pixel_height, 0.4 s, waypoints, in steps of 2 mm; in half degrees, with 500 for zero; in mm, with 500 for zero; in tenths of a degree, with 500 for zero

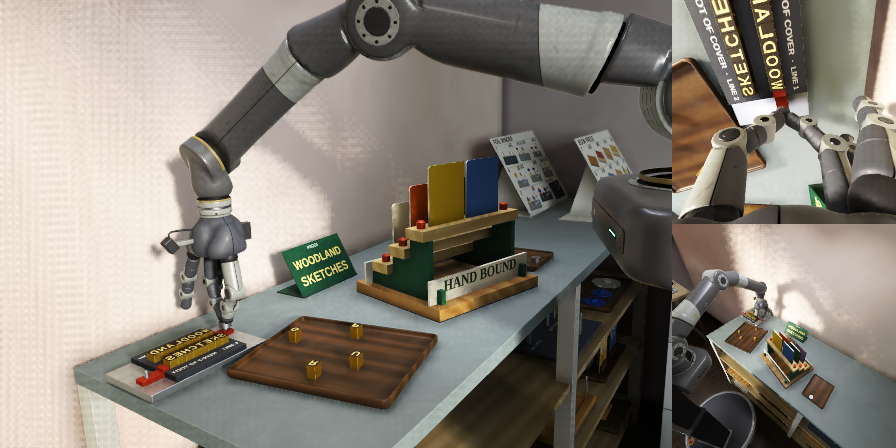R -221 357 978, 0 100 0, -62 0 78, 0, tips 0 -11 176, 30 98 175, 0 11 179, -30 96 176. Base. Camera 1297, -1 21 98, 100 5 0

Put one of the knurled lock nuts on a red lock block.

R223309469500602499500t500510496i500501499m500483492r500500500 B500500500
